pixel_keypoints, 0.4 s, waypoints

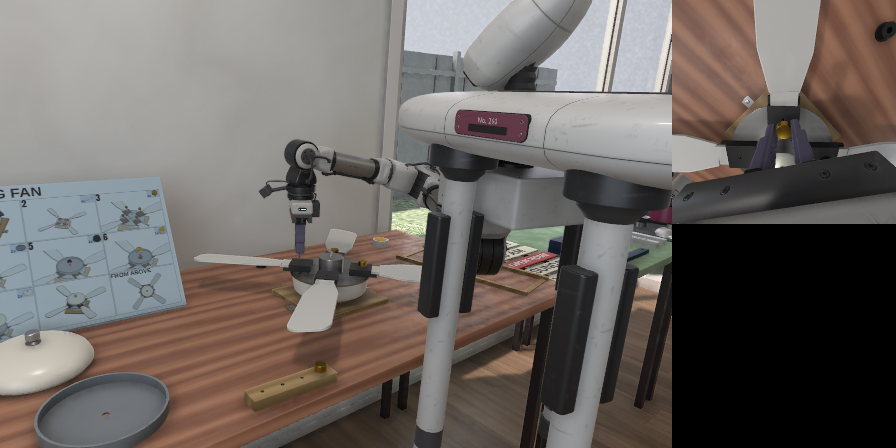R -88 55 1203, -4 97 26, -14 -26 95, 20. Base. Camera 490, 4 -97 -25

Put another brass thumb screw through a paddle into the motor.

R464467502464542505461535498
